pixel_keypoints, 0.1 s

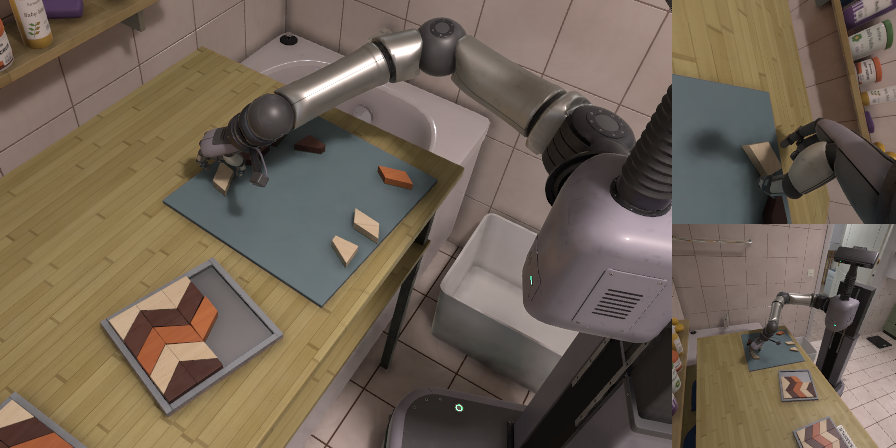R -201 -96 1103, -2 40 91, -98 -18 5, 30, tips 13 10 104, 12 68 105, 6 37 62, -9 34 55. Base. Camera 1618, 8 -66 -75

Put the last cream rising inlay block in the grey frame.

R376367504398424504375417504t500505500i500495500m500500500r500500500
